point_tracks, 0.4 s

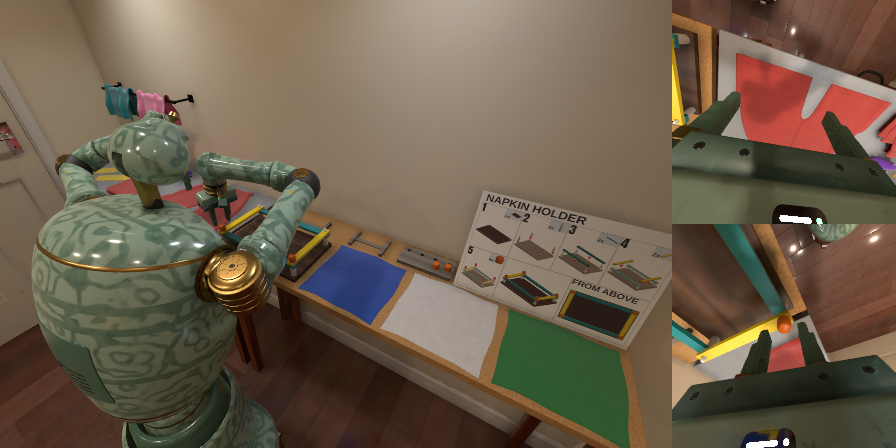R -384 -15 1015, -12 73 67, -73 39 -56, 36. L -573 -147 1090, 0 82 57, -88 -26 39, 110. Base. Camera 687, 0 -82 -57
0: (215.1, 189.6, 0.934)
1: (228.0, 215.3, 1.031)
2: (212.2, 221.8, 0.999)
10: (165.1, 150.2, 1.022)
11: (163.8, 178.5, 1.115)
12: (188.4, 186.0, 1.065)
base: (0.000, 0.000, 0.000)

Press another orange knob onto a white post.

0: (227.3, 188.7, 0.927)
1: (240.1, 214.9, 1.022)
2: (224.0, 220.7, 0.994)
10: (165.1, 150.2, 1.022)
11: (163.8, 178.4, 1.115)
12: (188.4, 186.0, 1.065)
